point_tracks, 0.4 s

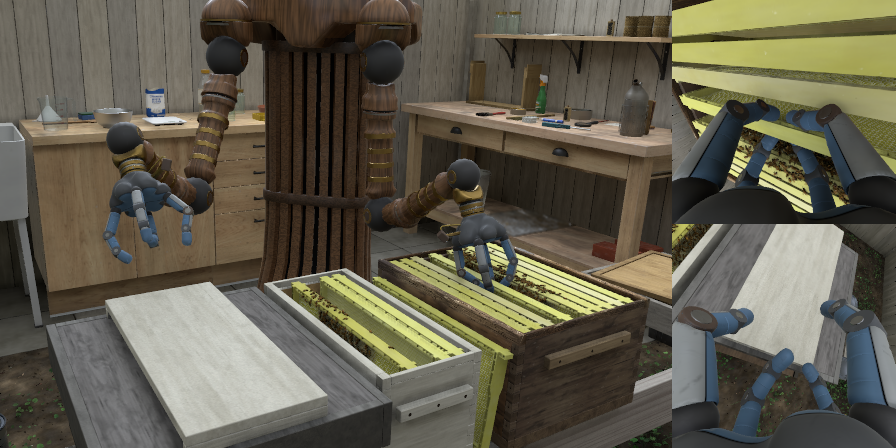R -390 50 1381, 34 87 -37, -94 28 -19, 107, tips 0 -69 179, 81 0 185, 0 57 179, 4 0 156. L 379 153 1580, 22 97 -9, -93 24 27, 25, tips 0 18 177, 24 3 177, -2 -26 176, -15 0 177. Camera 1319, 2 -96 -28
0: (140.0, 198.8, 1.425)
1: (181.9, 238.1, 1.393)
2: (122.8, 255.2, 1.368)
3: (0.000, -0.069, 0.179)
4: (0.081, 0.000, 0.185)
5: (0.000, 0.057, 0.179)
6: (0.004, 0.000, 0.156)
10: (478.2, 237.8, 1.591)
11: (481.0, 287.4, 1.586)
12: (499.2, 283.6, 1.574)
13: (0.000, 0.018, 0.177)
14: (0.024, 0.003, 0.177)
15: (-0.002, -0.026, 0.176)
16: (-0.015, 0.000, 0.177)

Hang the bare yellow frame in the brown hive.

0: (140.0, 199.0, 1.425)
1: (182.4, 238.1, 1.393)
2: (122.3, 255.6, 1.368)
3: (0.000, -0.070, 0.179)
4: (0.109, 0.000, 0.180)
5: (0.000, 0.059, 0.179)
6: (0.021, 0.000, 0.135)
10: (478.5, 238.4, 1.590)
11: (479.7, 288.2, 1.588)
12: (500.2, 284.1, 1.574)
13: (0.000, 0.021, 0.177)
14: (0.027, 0.002, 0.176)
15: (-0.002, -0.029, 0.176)
16: (-0.019, 0.000, 0.177)
